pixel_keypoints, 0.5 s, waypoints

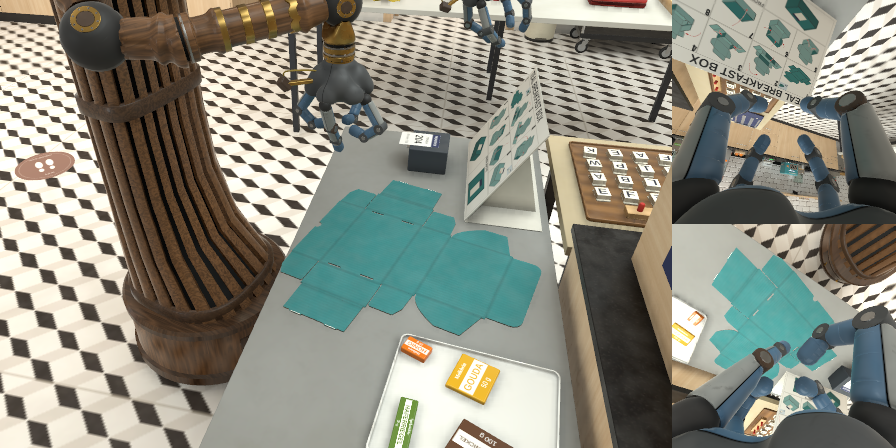R 6 -167 1133, 0 80 60, 47 -53 70, 15, tips 0 0 179, 34 0 132, 0 34 132, -34 0 132. L 432 -494 1399, 53 68 50, -73 6 68, 70, tips 0 45 179, 45 0 179, 0 -45 179, -45 0 179. Base. Camera 841, 0 -80 -60

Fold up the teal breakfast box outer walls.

R502297500498384500506373500t500500500i500500501m500500501r500500500 L641175483653238481673237470t500500500i500500500m500499500r499500500
